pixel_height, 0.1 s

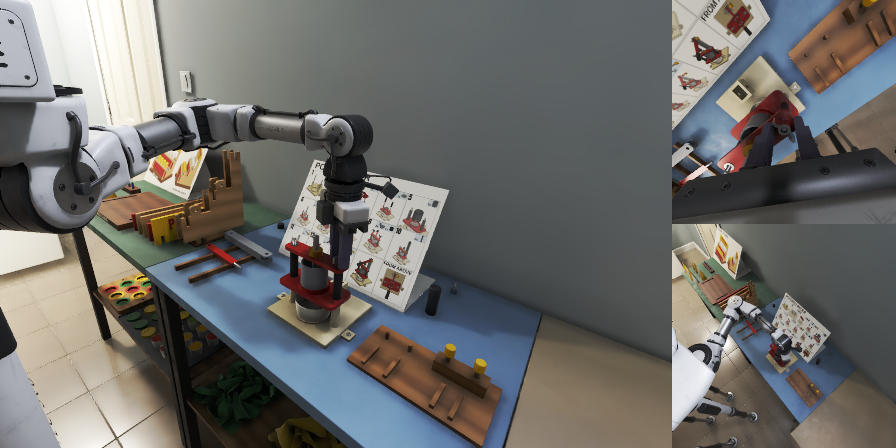R 24 286 525, 0 100 1, 40 0 -92, 28. Base. Camera 456, 2 38 92, 100 -6 0

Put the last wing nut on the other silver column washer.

R339254176500500500500 B500500500
